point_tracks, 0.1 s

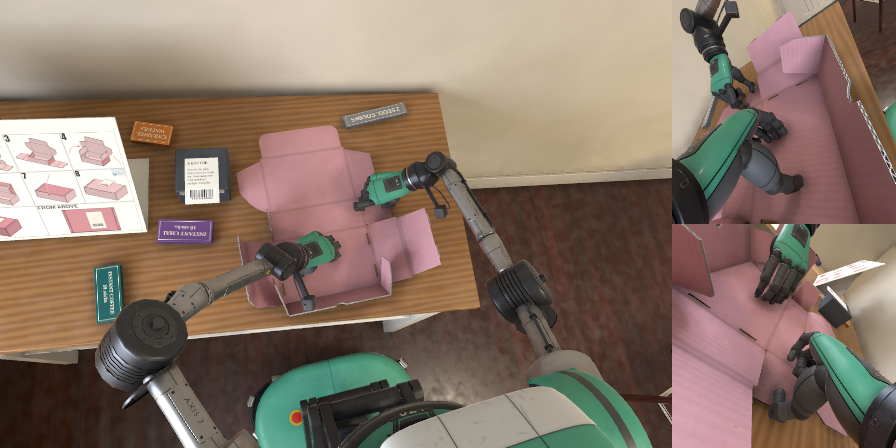R 91 -40 1197, -26 33 91, -94 13 -32, 28, tips 16 17 107, 16 77 108, 6 43 74, -10 40 66, -21 39 59. L -45 96 1119, -12 31 94, -85 47 -26, 65, tips 16 -4 124, 21 -84 125, 4 -84 125, -12 -86 122, -28 -88 109. Base. Camera 1105, 13 -32 -94
0: (387.8, 188.6, 1.088)
1: (379.3, 206.1, 1.205)
2: (361.9, 208.4, 1.189)
3: (0.016, 0.017, 0.107)
4: (0.016, 0.077, 0.108)
5: (0.006, 0.043, 0.074)
6: (-0.010, 0.040, 0.066)
7: (-0.021, 0.039, 0.059)
10: (321.0, 250.8, 1.006)
11: (300.7, 272.1, 1.108)
12: (331.2, 254.8, 1.130)
13: (0.016, -0.004, 0.124)
14: (0.021, -0.084, 0.125)
15: (0.004, -0.084, 0.125)
16: (-0.012, -0.086, 0.122)
17: (-0.028, -0.088, 0.109)
base: (0.000, 0.000, 0.000)

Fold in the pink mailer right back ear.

0: (390.4, 186.8, 1.086)
1: (381.6, 204.7, 1.202)
2: (364.1, 207.0, 1.186)
3: (0.016, 0.016, 0.107)
4: (0.017, 0.077, 0.108)
6: (-0.010, 0.040, 0.067)
10: (319.0, 253.9, 1.021)
11: (299.7, 274.6, 1.123)
12: (328.5, 258.3, 1.145)
13: (0.015, -0.009, 0.124)
14: (0.021, -0.085, 0.125)
15: (0.004, -0.085, 0.126)
16: (-0.013, -0.086, 0.122)
